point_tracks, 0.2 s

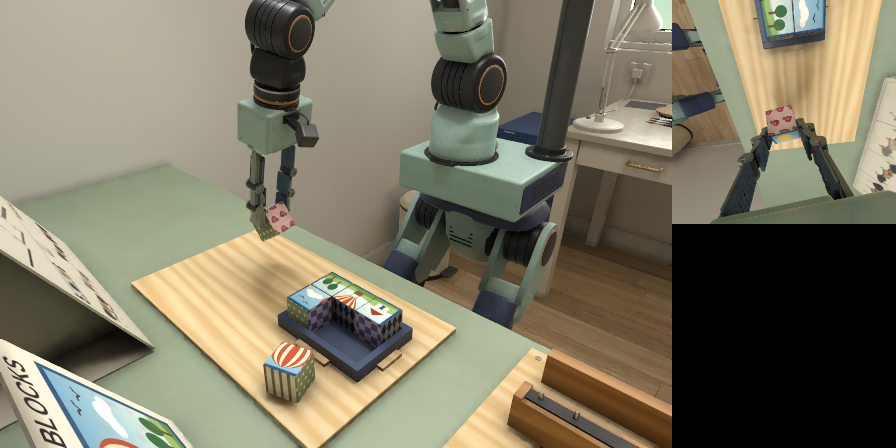R -106 -28 758, -13 79 60, -61 41 -67, 44. Base. Camera 453, -2 -89 -46
0: (273.3, 139.5, 0.686)
1: (283.2, 198.5, 0.779)
2: (255.5, 213.6, 0.736)
base: (0.000, 0.000, 0.000)

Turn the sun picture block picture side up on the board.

0: (272.5, 145.1, 0.675)
1: (278.6, 200.6, 0.771)
2: (253.5, 212.5, 0.740)
